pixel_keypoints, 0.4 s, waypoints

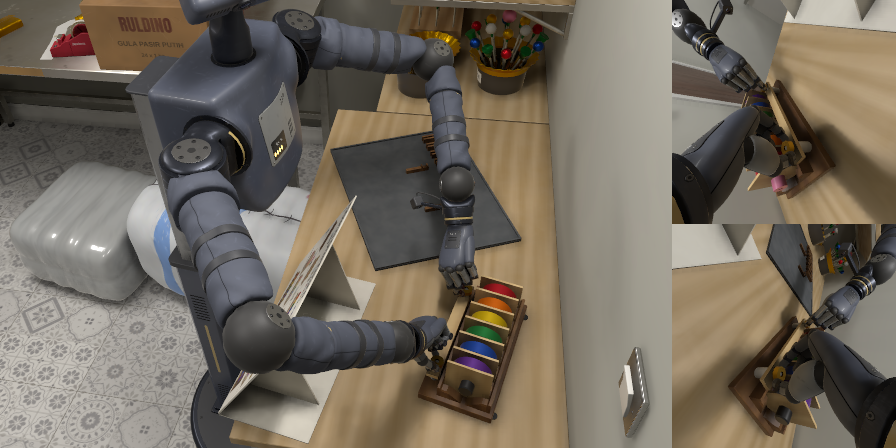R 192 262 1290, 48 68 55, 17 -69 71, 10, tips 14 27 124, 16 61 124, 7 44 70, -10 40 62, -21 40 56. L 276 133 1420, 43 77 47, 47 -63 62, 7, tips 16 -32 124, 16 -64 125, 6 -44 71, -10 -41 63, -21 -40 57. Base. Camera 1170, -4 -72 -69

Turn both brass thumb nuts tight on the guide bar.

R572637505596704503598691497t500500499i501501500m500500500r500500500l500500500 L609524503629585498625594502t500501500i500499500m500500500r500500500l500500501 B500500500
